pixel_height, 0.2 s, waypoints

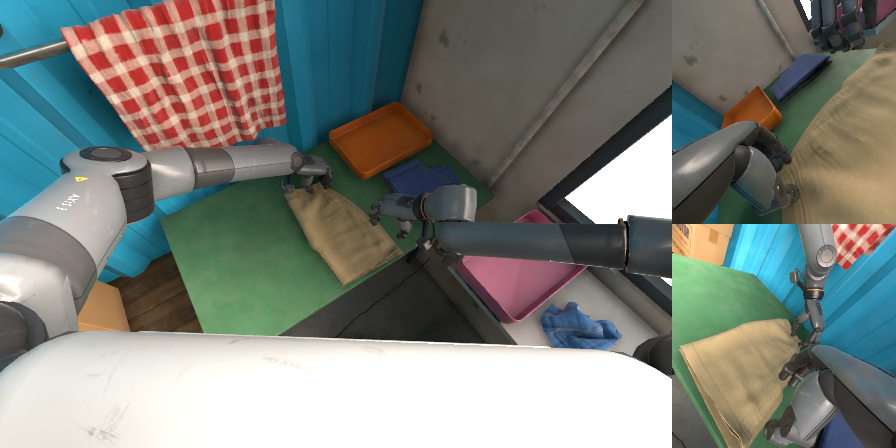R 137 660 342, -1 100 -1, -77 0 63, 56, tips 17 11 123, 27 83 125, 6 83 125, -16 83 121. L -55 716 510, 2 100 2, -88 3 -47, 28, tips 17 -24 124, 26 -69 125, 6 -69 124, -15 -70 121. Base. Head 2 62. Camera 741, 0 88 47, 100 0 0

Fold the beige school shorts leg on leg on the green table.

R387226081500500500499t500499500i500500500m500500500r500500500 L318186021500500500501t500501500i500500500m500500500r500500500 B500500500 E499499
